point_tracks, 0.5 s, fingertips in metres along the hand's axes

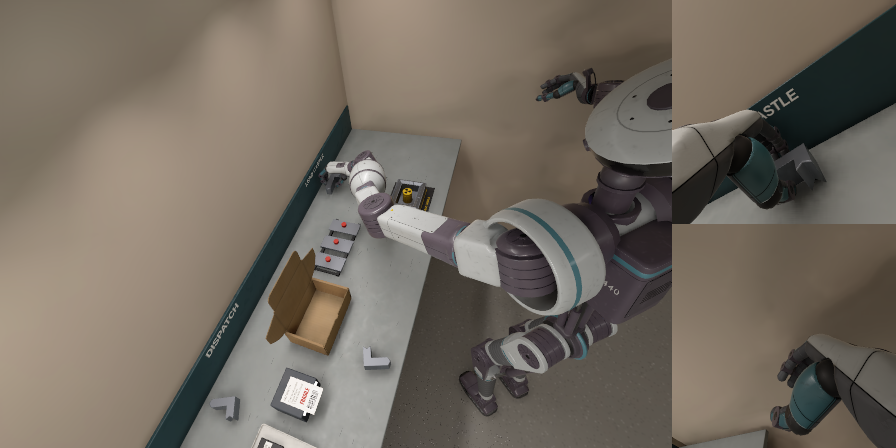R 787 -495 1308, -59 2 81, 57 -70 43, 42, tips 22 27 153, 34 90 154, 9 89 154. L -20 -204 1684, -23 53 82, 94 35 4, 35, tips 21 -30 153, 33 -85 155, 9 -85 155. Base. Camera 1204, -17 -61 -77
0: (580.4, 80.8, 1.211)
1: (540.9, 96.4, 1.295)
2: (546.1, 87.5, 1.322)
3 thumb: (0.022, 0.027, 0.153)
4 index: (0.034, 0.090, 0.154)
5 middle: (0.009, 0.089, 0.154)
10: (336.5, 164.7, 1.586)
11: (336.1, 183.1, 1.685)
12: (325.6, 179.1, 1.683)
13 thumb: (0.021, -0.030, 0.153)
14 index: (0.033, -0.085, 0.155)
15 middle: (0.009, -0.085, 0.155)
base: (0.000, 0.000, 0.000)

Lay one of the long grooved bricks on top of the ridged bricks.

3 thumb: (0.021, 0.026, 0.153)
4 index: (0.034, 0.089, 0.154)
5 middle: (0.009, 0.090, 0.154)
10: (336.6, 164.7, 1.586)
11: (335.1, 182.6, 1.685)
12: (326.6, 179.5, 1.683)
13 thumb: (0.021, -0.037, 0.153)
14 index: (0.034, -0.080, 0.154)
15 middle: (0.009, -0.081, 0.154)
